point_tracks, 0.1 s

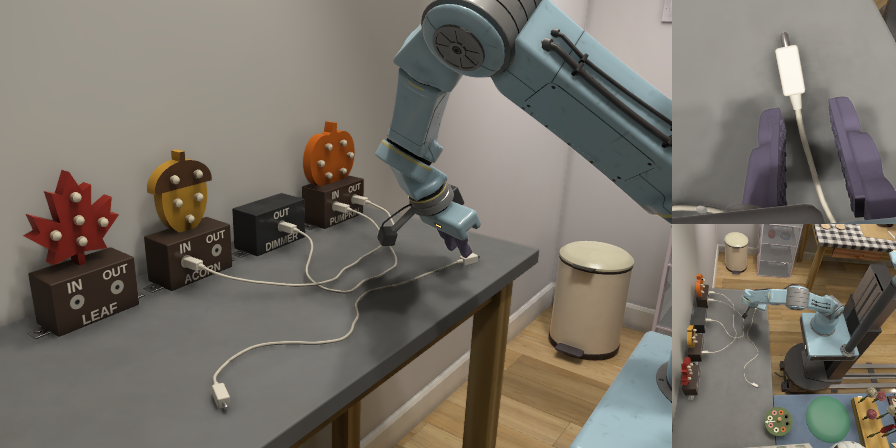R 194 32 1050, 44 73 52, 49 29 -82, 25. Camera 1222, 0 -94 -34
0: (425.6, 187.3, 0.988)
1: (443.4, 238.4, 1.069)
2: (460.8, 246.8, 1.032)

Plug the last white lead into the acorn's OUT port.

0: (426.6, 187.6, 0.990)
1: (444.2, 238.7, 1.070)
2: (461.7, 247.0, 1.034)
